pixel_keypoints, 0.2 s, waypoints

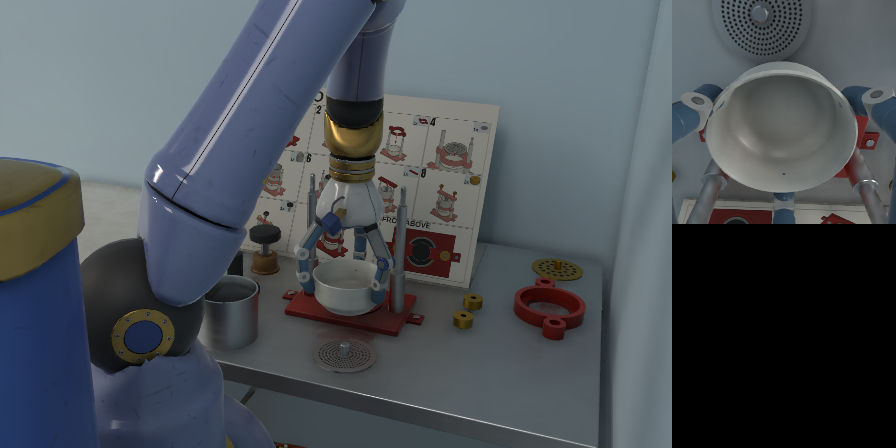R 16 77 996, -3 93 36, -69 -28 67, 90, tips 0 -55 147, 45 26 147, -45 26 147. Base. Camera 510, 3 -93 -37

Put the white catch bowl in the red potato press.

R509456510530595514484560506t500512499i484490498m517491498 B500500500
